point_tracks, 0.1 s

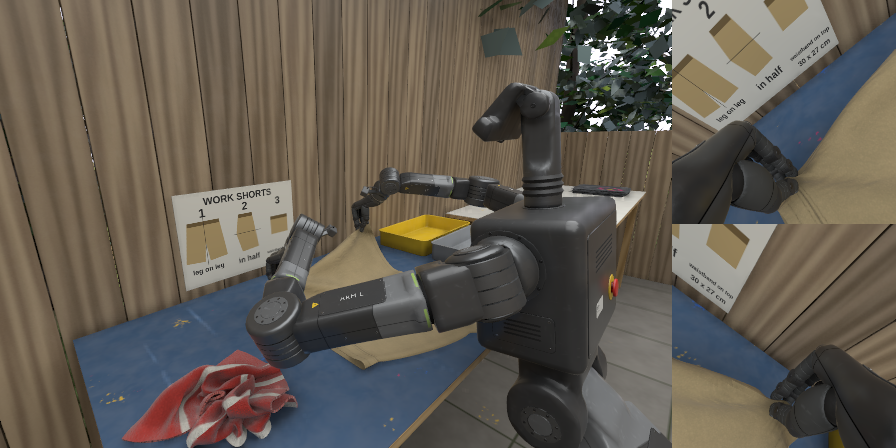R 89 15 1239, -4 94 33, -69 -27 68, 0, tips 17 37 124, 22 52 126, 5 49 126, -12 47 122, -28 49 109. L -141 171 961, -4 94 33, 69 27 -68, 0, tips 16 -37 125, 22 -51 126, 5 -49 126, -12 -47 121, -28 -49 109. Base. Camera 491, -3 -97 -26
0: (361.1, 195.7, 1.199)
1: (360.9, 227.7, 1.232)
2: (356.9, 226.2, 1.246)
3: (0.017, 0.037, 0.124)
4: (0.022, 0.052, 0.126)
5: (0.005, 0.049, 0.126)
6: (-0.012, 0.047, 0.122)
7: (-0.028, 0.049, 0.109)
10: (286.0, 243.9, 0.921)
11: (288.3, 283.6, 0.954)
12: (284.2, 280.9, 0.968)
13: (0.016, -0.037, 0.125)
14: (0.022, -0.051, 0.126)
15: (0.005, -0.049, 0.126)
16: (-0.012, -0.047, 0.121)
17: (-0.028, -0.049, 0.109)
base: (0.000, 0.000, 0.000)

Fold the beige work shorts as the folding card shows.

0: (364.1, 190.3, 1.180)
1: (363.4, 222.8, 1.215)
2: (359.4, 221.3, 1.228)
3: (0.020, 0.076, 0.103)
4: (0.019, 0.028, 0.114)
5: (0.005, 0.037, 0.119)
7: (-0.027, 0.049, 0.109)
10: (286.9, 242.4, 0.917)
11: (288.5, 281.9, 0.952)
12: (284.4, 279.1, 0.965)
13: (0.020, -0.076, 0.103)
14: (0.018, -0.027, 0.114)
15: (0.005, -0.036, 0.119)
16: (-0.012, -0.047, 0.122)
